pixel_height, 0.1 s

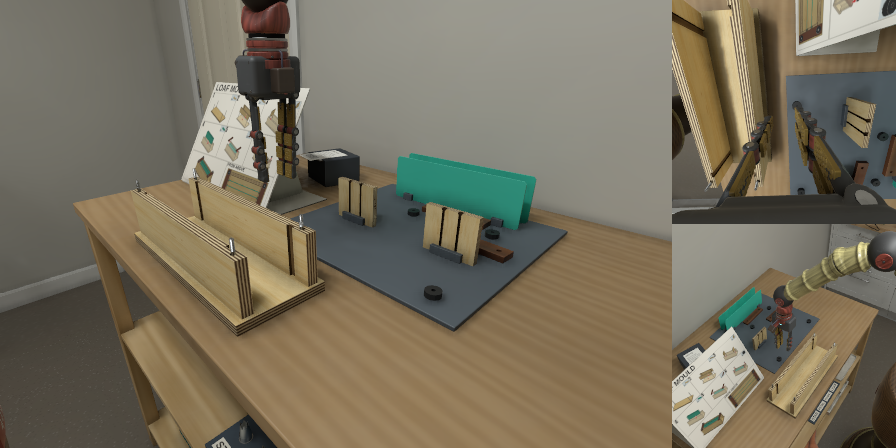R -110 175 652, -2 100 1, 73 1 69, 36. Base. Camera 325, -1 40 92, 100 1 0

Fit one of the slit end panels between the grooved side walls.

R306163147499500499500
